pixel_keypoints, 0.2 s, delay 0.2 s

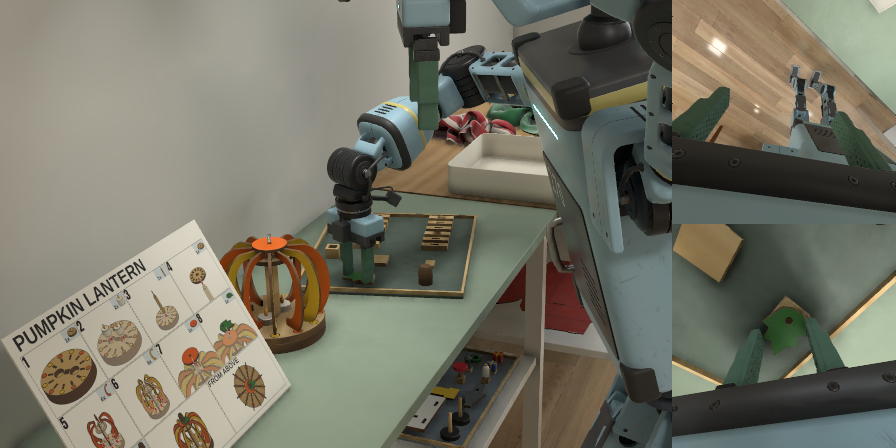R 42 92 1929, 6 93 36, 65 24 -72, 45. L 95 -131 1102, 4 93 36, 0 -36 93, 110. Base. Camera 812, -5 -93 -36

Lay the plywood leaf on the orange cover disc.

R512450484509533485523547485 B500500500
